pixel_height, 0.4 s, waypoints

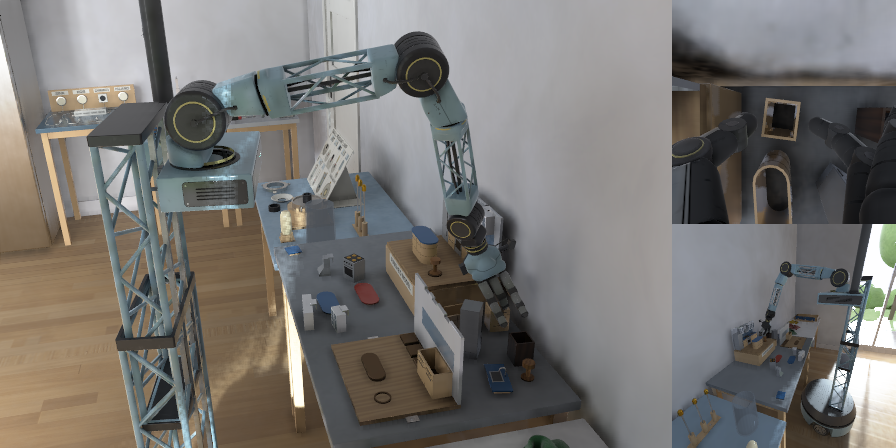R 423 937 1616, 38 91 14, 17 8 -98, 60, tips 0 -43 176, 30 120 161, 0 40 178, -30 121 160. Base. Camera 1046, -1 40 92, 100 3 0

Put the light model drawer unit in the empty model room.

R492308065512489502501t500500500i500504497m500502500r500504496 B500500500
